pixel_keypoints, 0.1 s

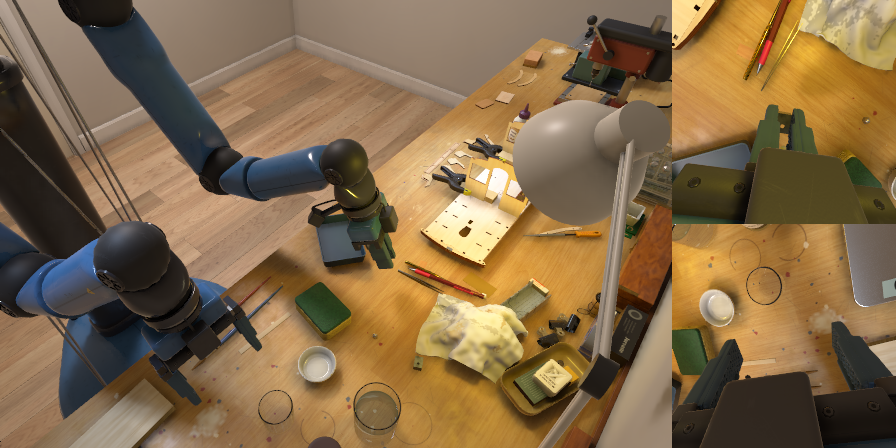R -158 198 614, 27 73 62, -72 59 -38, 94. L 93 63 822, 36 71 60, -25 70 -67, 14. Camera 709, -2 -70 -72

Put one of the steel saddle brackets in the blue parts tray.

R344632500 L507458538527535538530520533
